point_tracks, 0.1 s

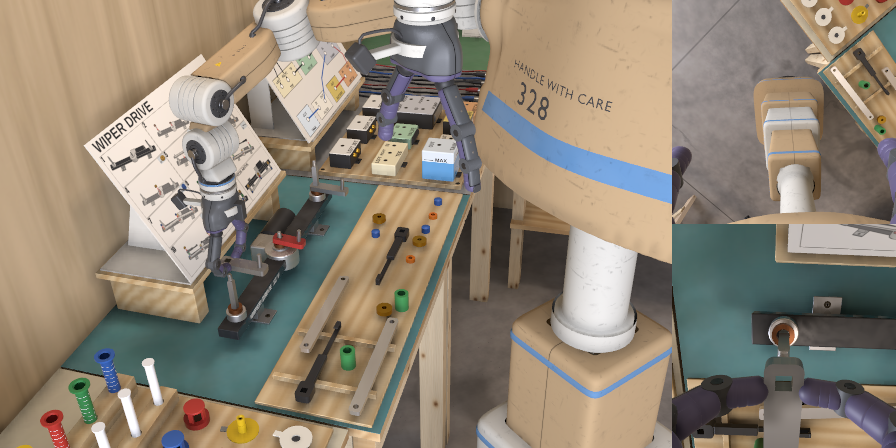R -178 73 1330, 7 84 54, 33 -53 78, 18, tips 0 -18 130, 0 17 131. L 96 -77 828, 7 84 54, -54 -42 73, 126, tips 0 75 146, 0 -74 147. Base. Camera 915, -7 -84 -54
0: (220.7, 205.6, 1.265)
1: (226.1, 271.8, 1.315)
2: (235.6, 259.1, 1.344)
3: (0.000, -0.018, 0.130)
4: (0.000, 0.017, 0.131)
10: (424.0, 42.4, 0.764)
11: (385.3, 128.1, 0.882)
12: (470.7, 177.0, 0.775)
13: (0.000, 0.075, 0.146)
14: (0.000, -0.074, 0.147)
base: (0.000, 0.000, 0.000)

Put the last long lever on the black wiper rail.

0: (219.8, 207.1, 1.267)
1: (228.4, 270.6, 1.322)
2: (234.2, 262.8, 1.340)
3: (0.000, 0.001, 0.118)
4: (0.000, -0.012, 0.110)
10: (424.2, 42.4, 0.764)
11: (385.3, 128.1, 0.882)
12: (470.7, 177.2, 0.775)
